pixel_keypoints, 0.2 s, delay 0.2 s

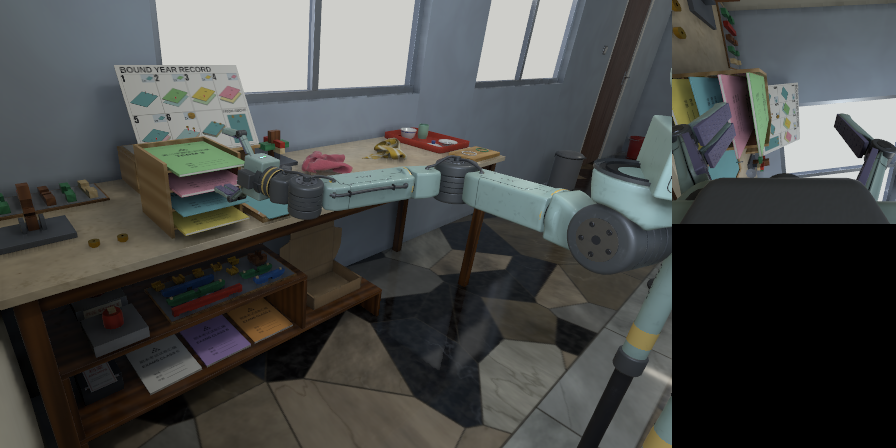R -252 -144 926, -78 -38 49, 17 -89 -42, 120. Base. Camera 521, 6 -90 -42

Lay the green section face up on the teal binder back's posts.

R430444513401463529399377530 B500500500
